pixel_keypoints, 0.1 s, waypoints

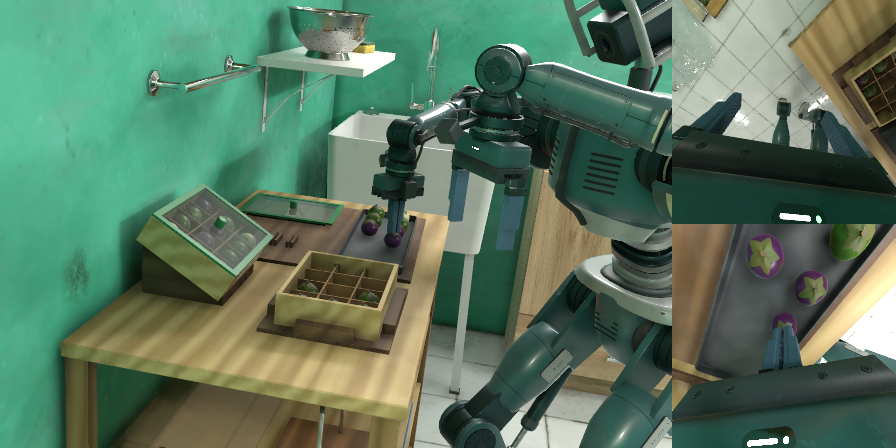R 129 6 1691, -8 95 30, 83 -10 55, 2. L 193 3 1018, -9 95 30, -38 -31 87, 110. Base. Camera 1318, 9 -95 -30

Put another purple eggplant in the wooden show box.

R562424500554502501559501499 L655371499
